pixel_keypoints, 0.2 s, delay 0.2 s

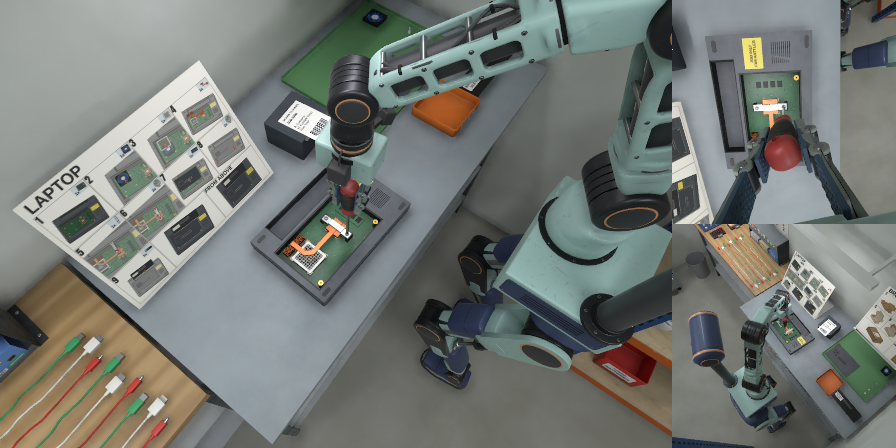R 23 -46 805, 0 44 90, 89 42 -20, 31. Base. Camera 884, 0 -45 -89

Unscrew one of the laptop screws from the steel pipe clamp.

R514407503507466493518459512 B500500500
